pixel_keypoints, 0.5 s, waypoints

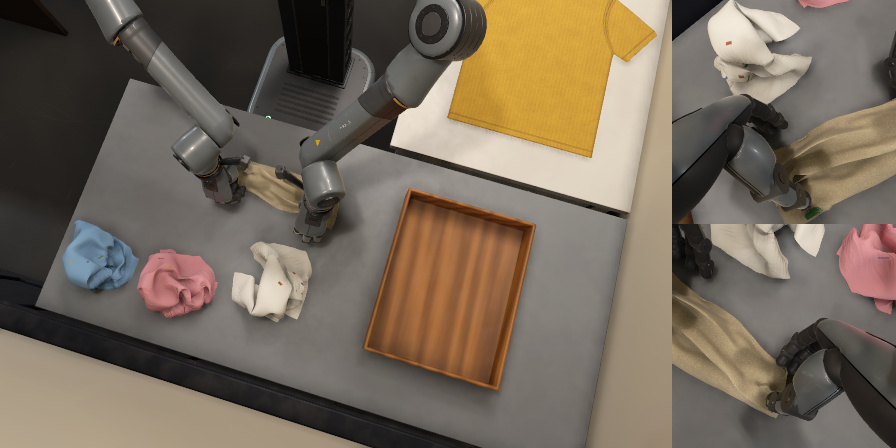R -225 -107 1167, 27 -34 90, -22 89 40, 36, tips 17 21 124, 26 73 125, 6 73 125, -15 73 121. L -63 -35 1151, 2 -29 96, 25 -93 -28, 84, tips 17 4 123, 28 -97 125, 6 -97 124, -17 -97 121. Base. Camera 1165, 0 -20 -98

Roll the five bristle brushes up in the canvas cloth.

R379450506404422512402444503t500509500i498488500m500490500r500492500 L468498500478443499467509501t500500500i500500500m500500500r500500500 B500500500
